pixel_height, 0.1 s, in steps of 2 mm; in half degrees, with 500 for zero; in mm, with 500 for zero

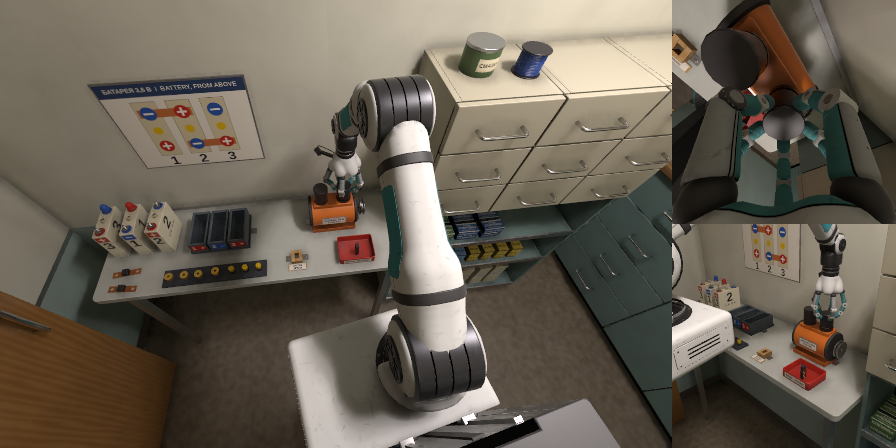R 29 779 698, 0 100 0, 99 0 15, 46, tips 0 -32 146, 30 -10 146, 18 25 146, -19 25 146, -30 -10 146. Camera 1777, 0 82 57, 100 0 0

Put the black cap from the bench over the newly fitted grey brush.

R343185498500551500485t500508498i489504495m494492496r506490496l511504496
